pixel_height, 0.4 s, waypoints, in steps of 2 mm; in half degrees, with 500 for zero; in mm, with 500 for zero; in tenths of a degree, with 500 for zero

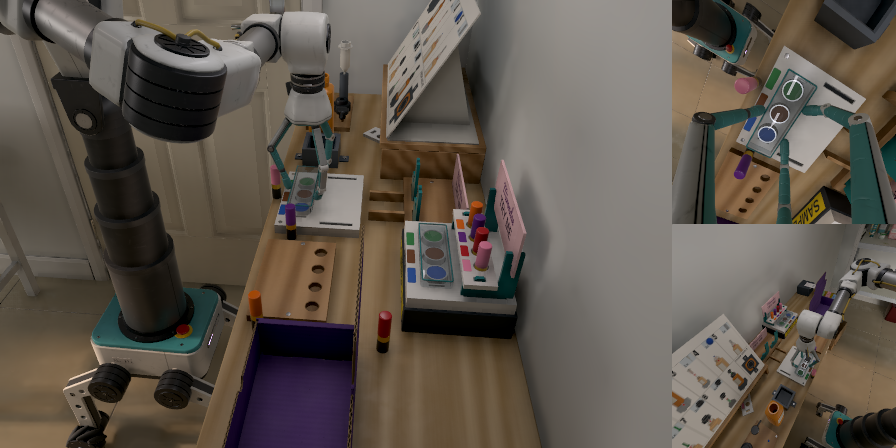R -47 594 903, -1 100 -1, 100 1 -9, 63, tips 0 -39 200, 33 19 199, -31 19 199. Base. Camera 1486, 1 61 79, 100 -1 0

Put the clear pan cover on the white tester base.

R309190439499500500483t500505499i500498500m501497500 B500500500
